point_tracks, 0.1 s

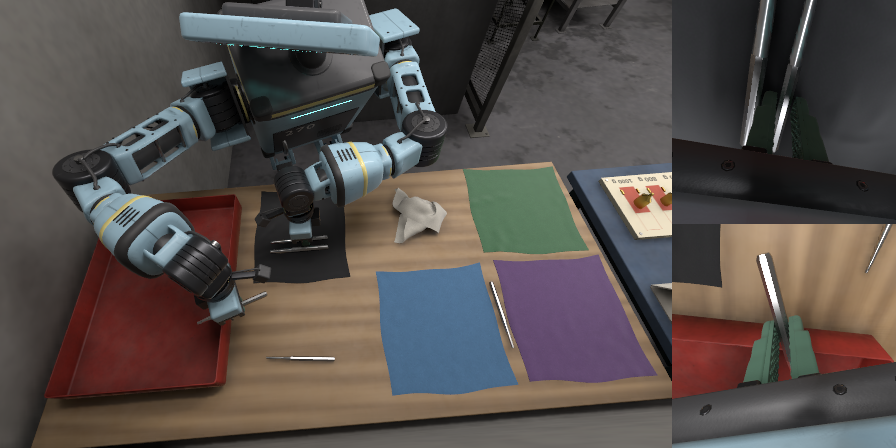R -206 170 667, 4 51 86, 41 78 -48, 11. L -79 35 829, 3 51 86, -8 -86 51, 15. Base. Camera 1597, -4 -51 -86
0: (216.1, 284.3, 0.564)
1: (234.6, 297.3, 0.675)
2: (238.5, 310.7, 0.660)
10: (298.4, 211.4, 0.726)
11: (304.3, 230.5, 0.838)
12: (304.7, 242.4, 0.820)
base: (0.000, 0.000, 0.000)

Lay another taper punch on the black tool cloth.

0: (215.9, 284.3, 0.564)
1: (235.1, 299.7, 0.672)
2: (237.6, 308.3, 0.662)
10: (298.1, 209.9, 0.721)
11: (304.0, 229.4, 0.833)
12: (304.4, 241.3, 0.815)
